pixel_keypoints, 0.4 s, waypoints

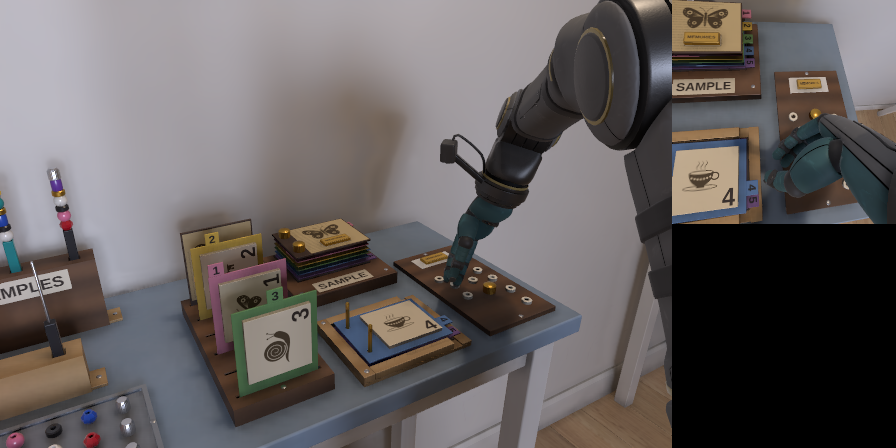R 156 67 682, -40 90 -15, 13 22 97, 14, tips 13 26 104, 18 52 105, 4 53 105. Base. Camera 399, -2 -92 -40

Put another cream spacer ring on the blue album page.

R644448498619570501614572502t500499500i500501500m500500500
